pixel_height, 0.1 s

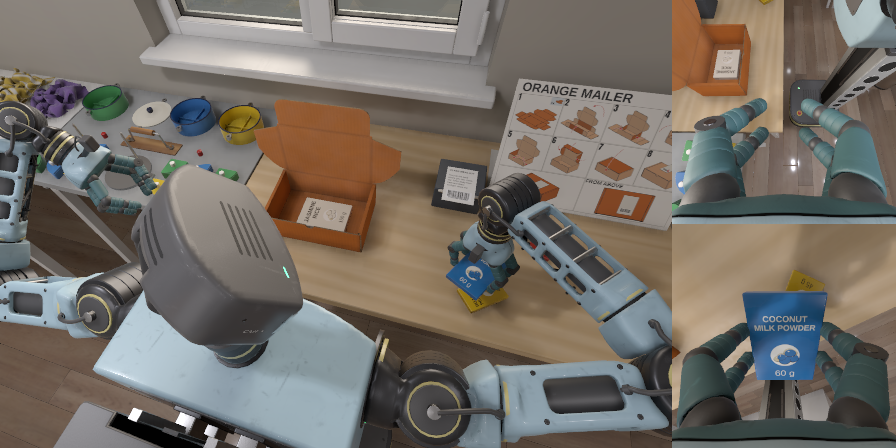R 238 701 377, 1 100 0, 68 -1 -73, 69, tips 19 -41 131, 19 44 131, -19 44 131, -19 -42 131. L -427 551 479, 67 71 -21, -30 0 -95, 35, tips 18 25 131, 19 -25 130, -19 -26 131, -19 26 131. Base. Camera 821, -6 81 58, 100 7 0

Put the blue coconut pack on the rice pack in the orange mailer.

R442263120500523501485t500516498i500474497m500474497r500524497 L139196270500500500501t500500500i500500500m500499499r500500500 B500500500
